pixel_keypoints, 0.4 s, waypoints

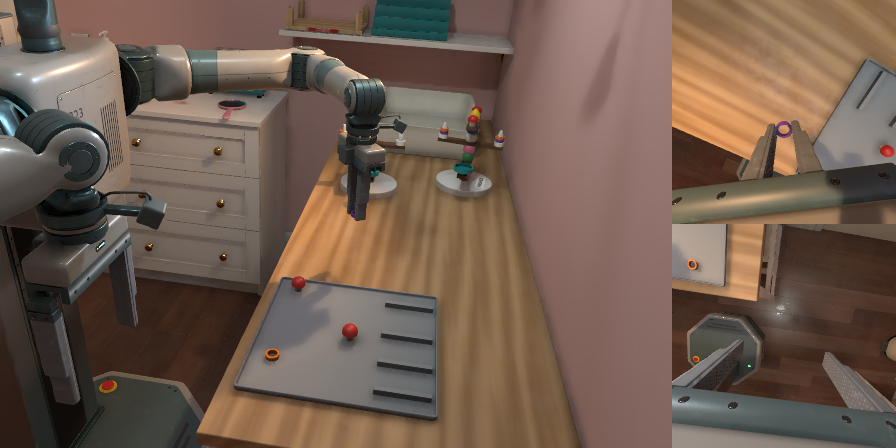R -287 154 684, -5 88 47, -16 46 -88, 128. L 46 -28 1258, -5 88 47, 45 44 -78, 25. Base. Camera 698, 5 -88 -47

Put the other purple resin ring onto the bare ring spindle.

R249562501293633501229753501 L543347594542421596536415584 B500500500
